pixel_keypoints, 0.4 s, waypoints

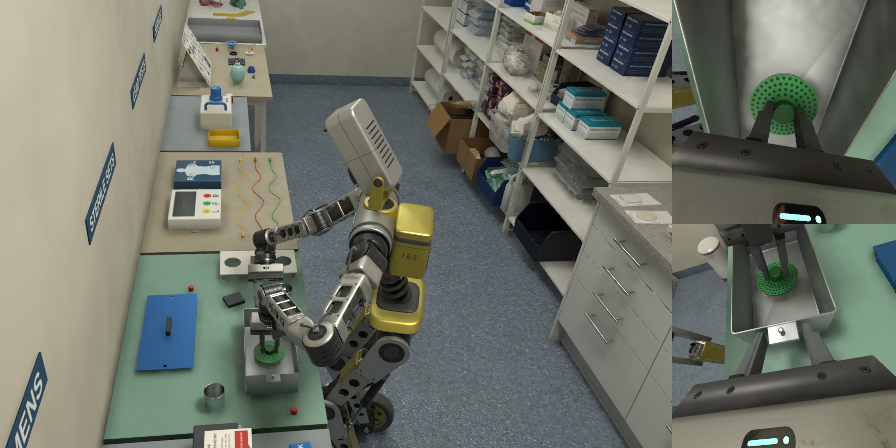R -219 248 1931, 6 96 -28, -99 2 -16, 50. L -197 368 1817, -8 84 54, -100 -3 -9, 29. Base. Camera 1348, 8 -84 -54

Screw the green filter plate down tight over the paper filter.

R429560500438615499422616501 L434644505426689505439690505 B500500500
